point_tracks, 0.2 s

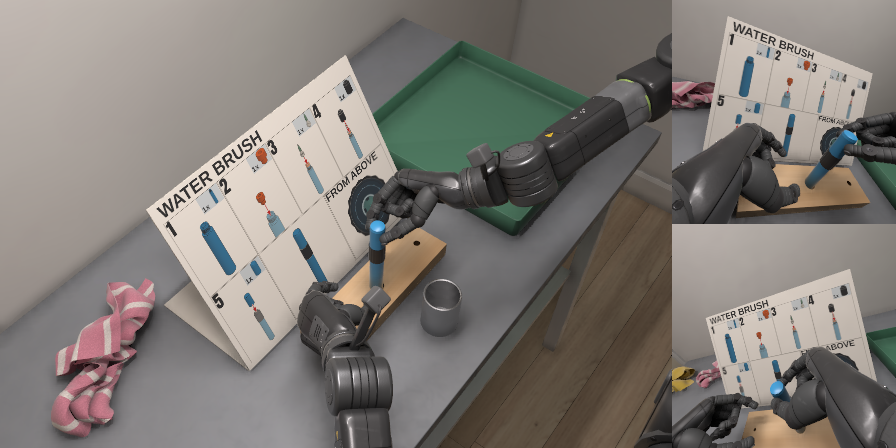R 65 8 1096, -65 74 14, -58 -61 53, 8, tips 16 31 124, 17 63 125, 7 46 62, -10 43 56, -22 42 51. L 20 106 1096, 41 -18 89, 87 37 -33, 28, tips 15 -17 124, 15 -77 126, 6 -44 74, -10 -40 66, -22 -39 60. Camera 1008, -2 -64 -76
0: (434.7, 166.7, 1.079)
1: (385.4, 234.7, 1.088)
2: (373.5, 222.8, 1.103)
3: (0.016, 0.031, 0.124)
4: (0.017, 0.063, 0.125)
5: (0.007, 0.046, 0.062)
6: (-0.010, 0.043, 0.056)
7: (-0.022, 0.042, 0.051)
10: (312.4, 319.4, 0.989)
11: (363.0, 301.9, 1.088)
12: (334.3, 288.8, 1.104)
13: (0.015, -0.017, 0.124)
14: (0.015, -0.077, 0.126)
15: (0.006, -0.044, 0.074)
16: (-0.010, -0.040, 0.066)
17: (-0.022, -0.039, 0.060)

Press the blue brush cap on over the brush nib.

0: (434.8, 166.9, 1.079)
1: (385.8, 235.2, 1.088)
2: (373.4, 222.7, 1.104)
3: (0.016, 0.030, 0.124)
4: (0.018, 0.064, 0.125)
6: (-0.010, 0.044, 0.056)
7: (-0.021, 0.042, 0.051)
10: (309.9, 320.6, 0.980)
11: (366.8, 305.6, 1.076)
12: (326.5, 287.1, 1.098)
13: (0.015, -0.004, 0.124)
14: (0.015, -0.090, 0.126)
17: (-0.021, -0.039, 0.060)
